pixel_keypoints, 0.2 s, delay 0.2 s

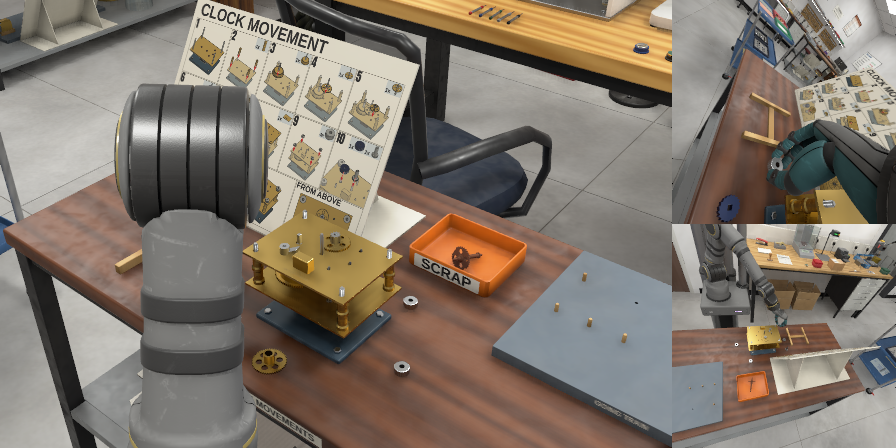R -156 57 1008, 3 82 57, -29 -54 79, 11, tips 13 26 104, 21 50 105, 5 49 104. Base. Camera 702, -1 -82 -57

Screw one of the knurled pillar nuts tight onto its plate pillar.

R371400477388531487375523471t502513496i498492497m500495498 B500500500
